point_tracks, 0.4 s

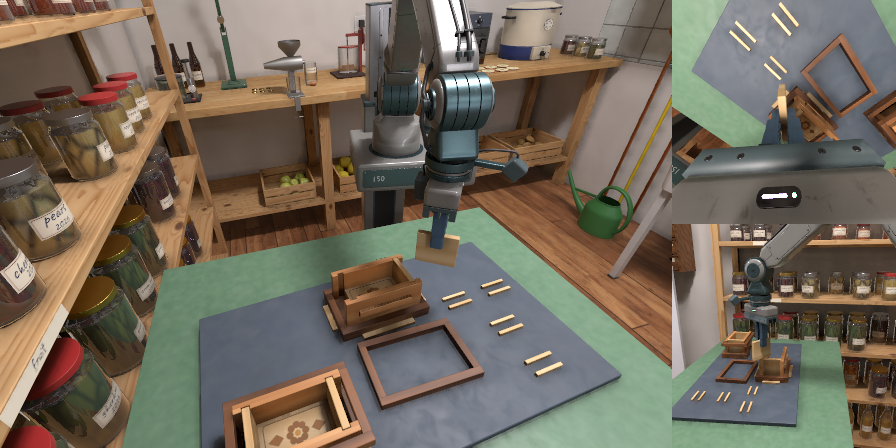R 172 24 565, 5 82 57, -38 54 -75, 9. Base. Camera 516, -5 -82 -57
0: (446.6, 173.1, 0.497)
1: (438.0, 232.5, 0.576)
2: (435.4, 242.3, 0.554)
base: (0.000, 0.000, 0.000)

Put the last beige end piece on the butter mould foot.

0: (380.6, 182.5, 0.486)
1: (382.4, 244.3, 0.560)
2: (373.5, 249.2, 0.550)
